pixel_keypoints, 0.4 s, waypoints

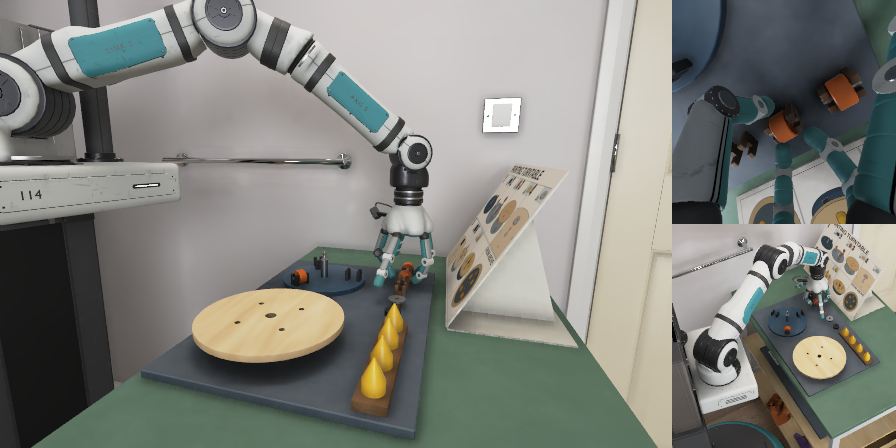R 148 105 772, 0 98 19, 95 6 -29, 41, tips 0 -28 146, 113 -37 129, 17 23 146, -17 23 147, -112 -37 129. Base. Camera 288, 0 -98 -19

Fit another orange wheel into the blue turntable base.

R570490501555570500580574502t500500500i499501500m500500500r500500500l501501500
